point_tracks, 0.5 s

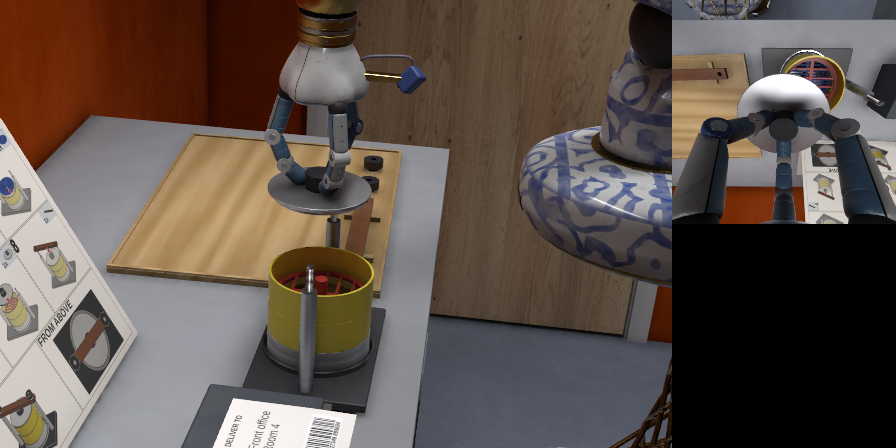R -17 -53 1165, -5 89 44, -62 32 -72, 26, tips 0 -22 146, 18 11 146, -18 10 145. Base. Camera 1459, 5 -90 -44
0: (324.0, 65.8, 1.112)
1: (332.2, 167.4, 1.182)
2: (304.9, 179.9, 1.148)
3: (0.000, -0.022, 0.146)
4: (0.018, 0.011, 0.146)
5: (-0.018, 0.010, 0.145)
base: (0.000, 0.000, 0.000)

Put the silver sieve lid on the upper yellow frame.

0: (328.9, 81.5, 1.068)
1: (332.5, 188.5, 1.132)
2: (313.2, 197.7, 1.109)
3: (0.000, -0.013, 0.142)
4: (0.007, 0.004, 0.140)
5: (-0.007, 0.004, 0.140)
base: (0.000, 0.000, 0.001)
